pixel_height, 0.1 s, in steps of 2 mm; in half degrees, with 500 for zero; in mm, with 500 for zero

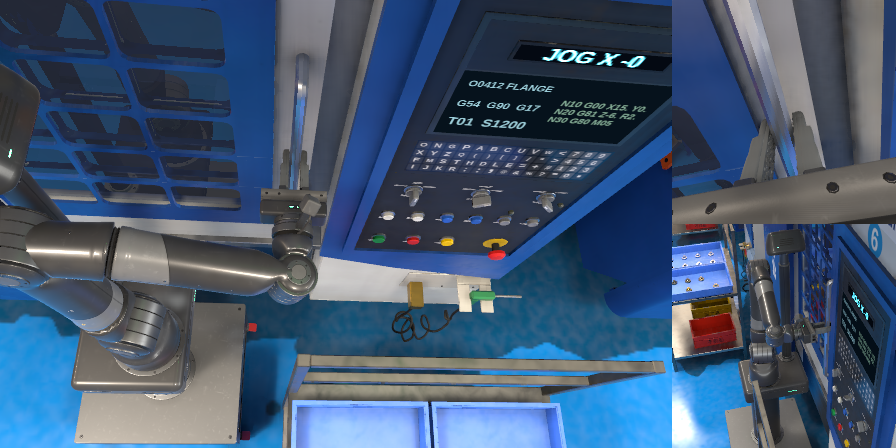R 24 832 479, 0 0 100, 100 0 0, 20. Camera 2181, 11 91 39, 99 -12 0

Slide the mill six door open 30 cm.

R280157674500500500481
